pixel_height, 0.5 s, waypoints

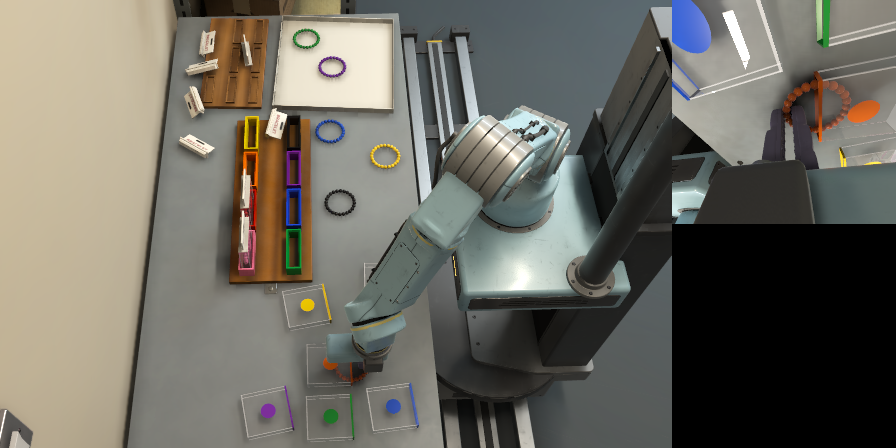R 64 1267 501, 0 100 0, -100 0 -5, 8. Base. Camera 1281, 0 85 53, 100 0 0

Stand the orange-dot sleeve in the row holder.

R365361014500499500515
